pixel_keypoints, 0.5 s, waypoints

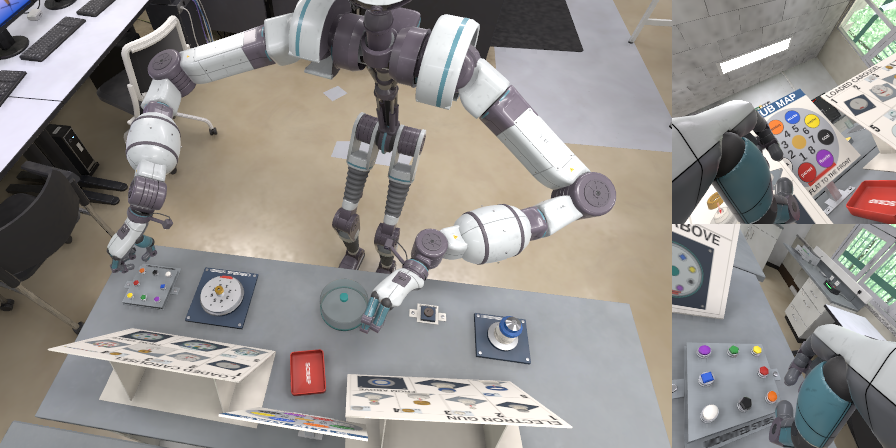R -597 120 1234, -3 60 80, -77 50 -41, 12, tips 24 35 133, 26 81 135, 9 54 93. L 79 252 964, -41 89 18, 40 0 92, 14, tips 24 -34 133, 26 -83 136, 9 -54 93. Camera 1104, -2 -59 -81

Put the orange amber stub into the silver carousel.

R289527506311554507298566504t500500500i500499500m500500500 L556590504536653504531659497t500501500i500500500m500500500
